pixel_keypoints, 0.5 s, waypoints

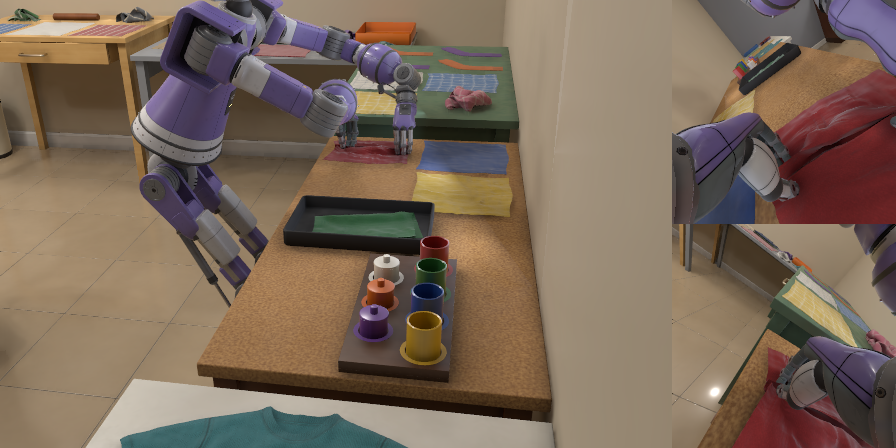R 22 -242 2152, 3 89 45, 28 -44 85, 0, tips 16 47 121, 21 58 125, 4 54 124, -13 52 121. L 193 -224 2103, 3 90 43, 13 -43 90, 23, tips 14 -18 125, 21 -56 125, 4 -56 125, -12 -53 122. Base. Camera 1541, -2 -90 -44

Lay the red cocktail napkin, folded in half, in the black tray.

R505326501505384500507381500t503521489i499482493m500495498r500501500 L563332501563388496562392505t500484500i500509499m500508500r500505500
